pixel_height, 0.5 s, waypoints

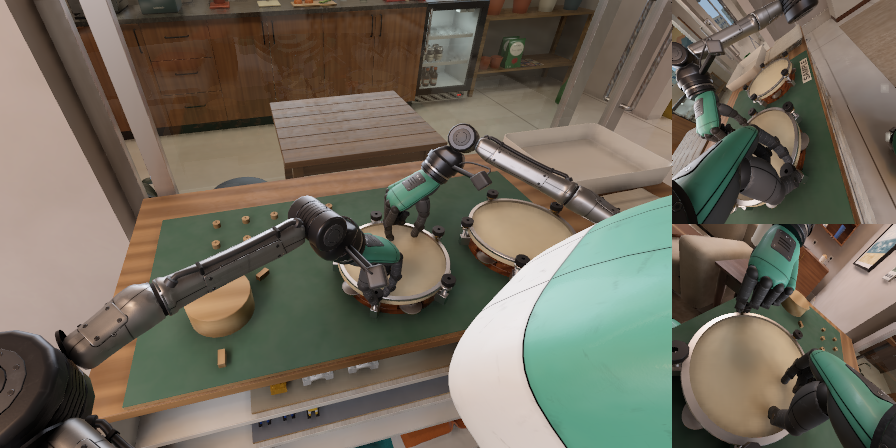R 134 497 565, 0 100 -1, -97 0 -24, 22, tips 16 21 125, 15 73 126, 7 44 74, -10 41 66, -22 39 59. L 66 488 402, 0 100 -1, -82 0 -58, 5, tips 25 -32 124, 22 -60 125, 7 -45 63, -10 -42 56, -22 -42 51. Base. Camera 569, -1 64 77, 100 1 0

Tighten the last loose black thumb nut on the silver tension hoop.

R402239053499500498493t500503500i501492498m500500500r500499500l500500500 L376290080500513500495t497475490i499525488m500501500r500500500l500500500 B500500500
